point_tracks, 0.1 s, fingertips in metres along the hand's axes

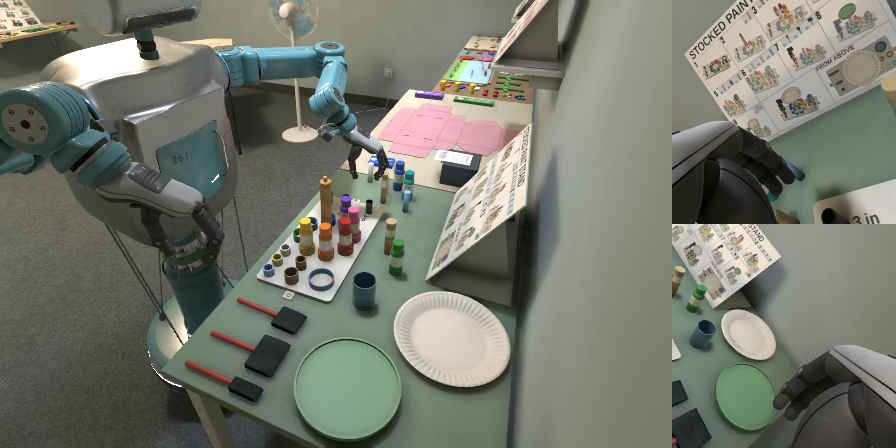R -207 35 527, 1 80 61, 100 4 -6, 41, tips 15 19 124, 21 75 126, 4 75 125. L 83 -135 1030, 0 80 60, -100 0 1, 43, tips 15 -18 125, 22 -76 125, 4 -76 125. Base. Camera 1419, -1 -79 -61
0: (162.9, 173.0, 0.455)
1: (166.3, 247.0, 0.529)
2: (208.3, 248.9, 0.525)
3 thumb: (0.015, 0.019, 0.124)
4 index: (0.021, 0.075, 0.126)
5 middle: (0.004, 0.075, 0.125)
10: (367.5, 132.5, 0.958)
11: (353.7, 173.8, 1.031)
12: (376.8, 173.8, 1.030)
13 thumb: (0.015, -0.018, 0.125)
14 index: (0.022, -0.076, 0.125)
15 middle: (0.004, -0.076, 0.125)
base: (0.000, 0.000, 0.000)

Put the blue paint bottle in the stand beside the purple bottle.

0: (162.8, 172.8, 0.454)
1: (166.1, 246.9, 0.529)
2: (208.3, 248.8, 0.525)
5 middle: (0.004, 0.074, 0.125)
10: (379.0, 126.3, 0.993)
11: (365.3, 167.4, 1.063)
12: (387.4, 165.7, 1.069)
